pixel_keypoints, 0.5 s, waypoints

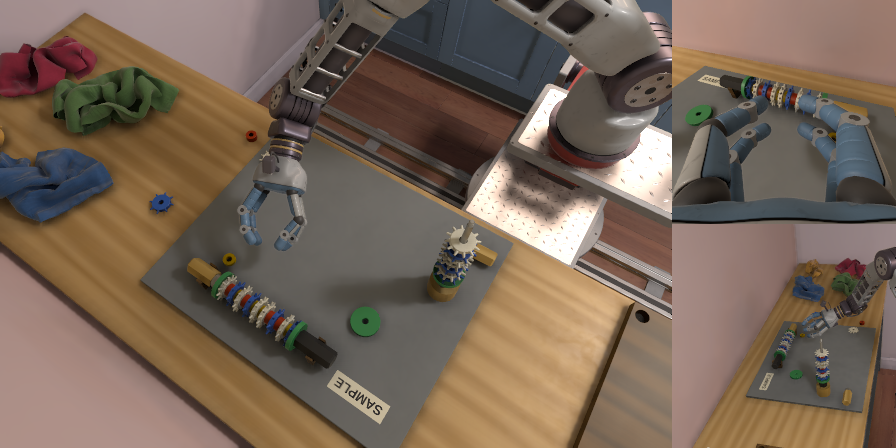R -121 29 833, -19 98 -5, -97 -18 14, 33, tips 18 -25 147, 18 24 146, -18 24 146, -18 -24 147. Base. Camera 853, -4 -47 -88

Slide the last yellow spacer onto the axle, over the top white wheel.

R406446545399543546372529550t500500500i500500500m500500500r500500500 B500500500
